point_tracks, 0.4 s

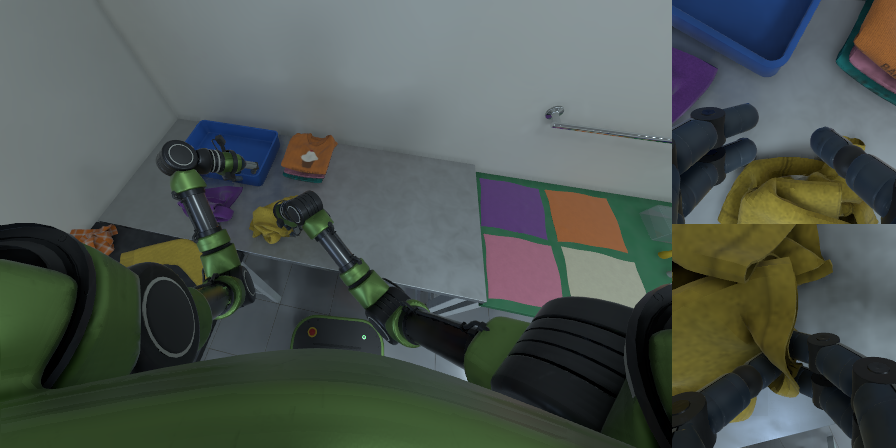R -158 19 824, -7 43 90, 86 48 -16, 0, tips 0 -8 146, 12 5 147, -12 6 147. L -304 -171 776, 4 0 100, 97 -23 -4, 31, tips 0 25 145, 12 -24 147, -12 -24 146. Base. Head 5 62. Camera 784, 0 -47 -88
0: (286.4, 212.6, 0.715)
1: (288.3, 227.1, 0.825)
2: (293.0, 229.8, 0.822)
3: (0.000, -0.008, 0.146)
4: (0.012, 0.005, 0.147)
5: (-0.012, 0.006, 0.147)
10: (226.1, 162.5, 0.656)
11: (251.7, 170.0, 0.775)
12: (237.0, 173.7, 0.777)
13: (0.000, 0.025, 0.145)
14: (0.012, -0.024, 0.147)
15: (-0.012, -0.024, 0.146)
base: (0.000, 0.000, 0.000)
head: (0.089, 1.083)

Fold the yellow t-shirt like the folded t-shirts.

0: (297.8, 212.2, 0.672)
1: (297.6, 225.2, 0.785)
2: (302.9, 227.6, 0.783)
3: (0.000, 0.011, 0.136)
4: (0.012, -0.011, 0.140)
5: (-0.012, -0.009, 0.140)
10: (226.1, 162.5, 0.656)
11: (251.6, 170.0, 0.775)
12: (237.1, 173.7, 0.777)
13: (0.000, 0.025, 0.146)
14: (0.012, -0.024, 0.146)
15: (-0.012, -0.023, 0.146)
